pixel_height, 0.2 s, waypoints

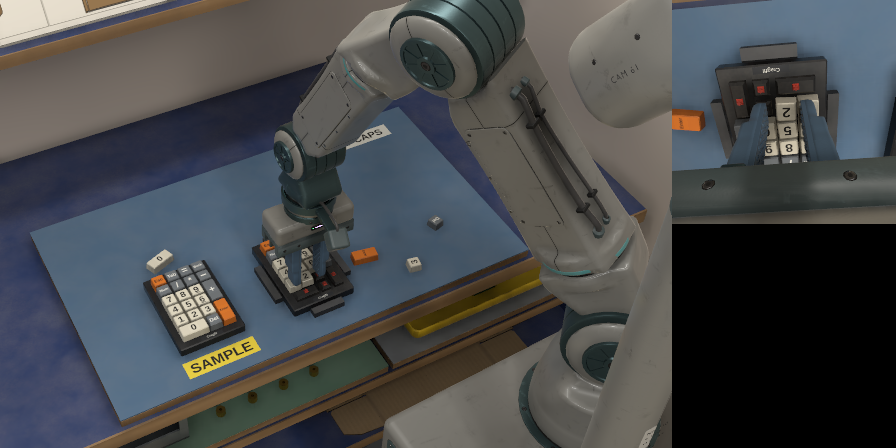R -9 1050 933, -1 100 0, -87 -1 -49, 26. Camera 1104, 2 72 70, 100 -3 0

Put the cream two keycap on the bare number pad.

R305270053500500500505
